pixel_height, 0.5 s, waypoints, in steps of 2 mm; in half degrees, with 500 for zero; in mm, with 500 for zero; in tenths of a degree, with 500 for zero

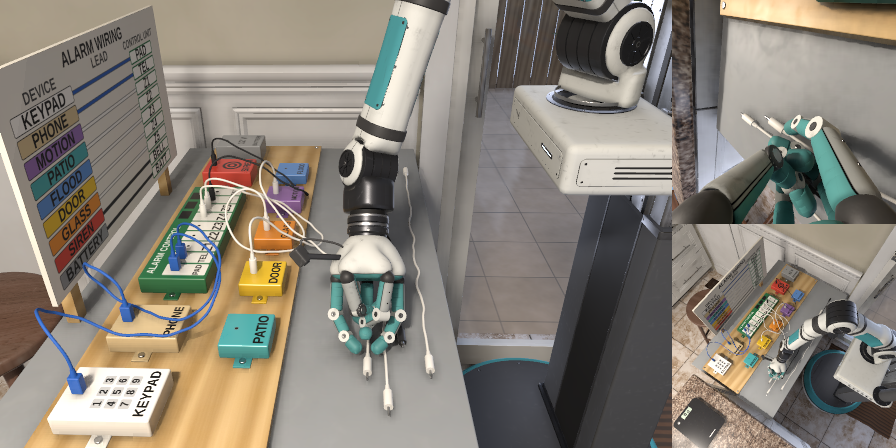R 35 514 574, -3 79 -61, 63 49 60, 21, tips 0 32 87, 14 -5 146, -5 -9 126, -9 11 147, 18 5 103. Base. Camera 1377, -1 49 87, 100 1 0

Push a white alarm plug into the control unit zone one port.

R367348427500500500505t500496513i501502501m492492485r500501501l502502490
